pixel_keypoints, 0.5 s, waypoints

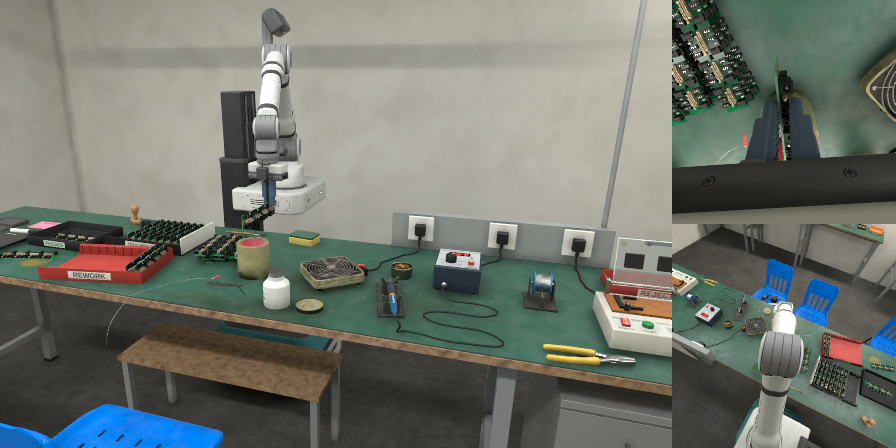R -203 -67 1469, 0 96 29, 93 11 -34, 8. Base. Camera 569, 0 -95 -30

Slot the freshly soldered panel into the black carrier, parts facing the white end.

R432408500431465499436467501 B400500495
